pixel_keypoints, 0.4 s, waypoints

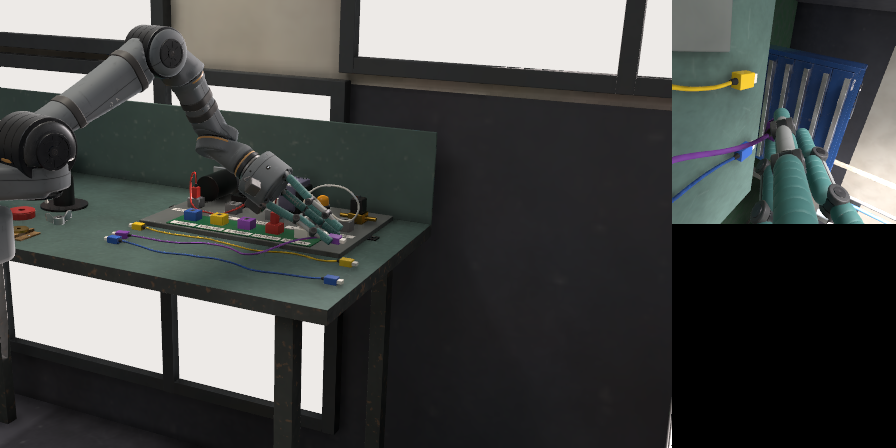R -8 15 1617, 78 61 -15, 61 -67 43, 21. Base. Camera 555, 3 -96 -29

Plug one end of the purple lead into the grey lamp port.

R442410502483476510490464499
